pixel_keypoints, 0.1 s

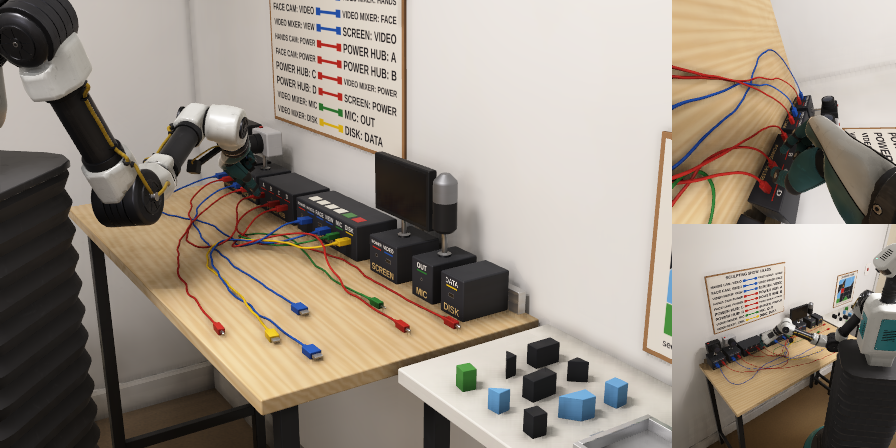R -183 -76 1917, 49 69 53, -53 -25 81, 12, tips 16 28 124, 15 67 126, 7 42 71, -10 41 62, -21 39 57. Base. Camera 600, -3 -95 -31

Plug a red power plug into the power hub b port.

R382394469417459469412455467t500500501i500499500m499500502r500498503l500500502 B500500500
